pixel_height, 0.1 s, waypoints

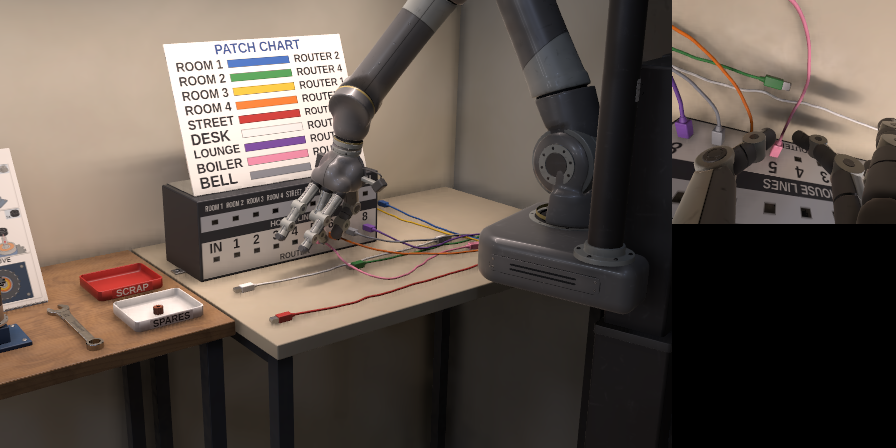R -12 534 1677, -18 98 10, -62 -3 -79, 21, tips 0 -23 176, 30 120 161, 0 21 177, -30 120 161. Base. Camera 604, 0 29 96, 100 0 0

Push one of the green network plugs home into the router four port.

R335229077499469497501t500498500i500504496m500501500r500504496 B500500499
